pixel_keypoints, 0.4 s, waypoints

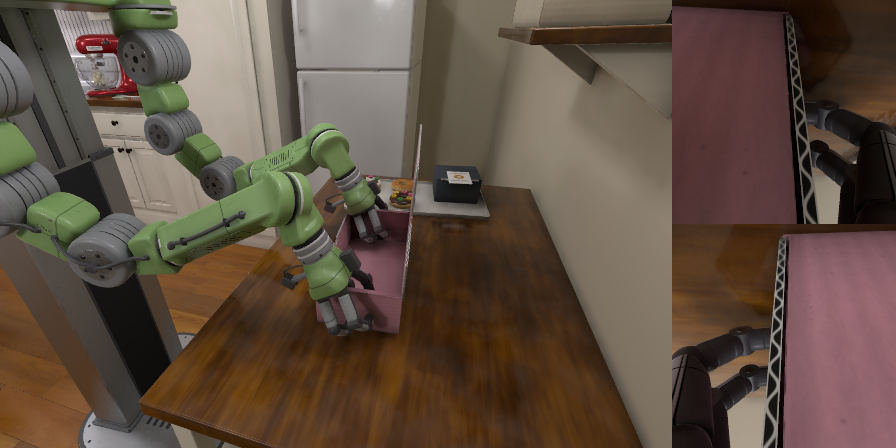R 47 168 574, 51 82 28, 25 -45 86, 8, tips 18 -7 126, 18 18 127, -18 18 128, -18 -6 128. L 115 24 825, 53 76 36, 19 -53 83, 8, tips 19 7 127, 18 -17 127, -18 -17 127, -18 7 129. Base. Camera 444, -3 -87 -49

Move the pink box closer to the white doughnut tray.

R489559495523657477529627510t500487504i500509503m500508502r500485502 L520451496547502506545518485t500513502i500491502m500490502r500514501 B500500500
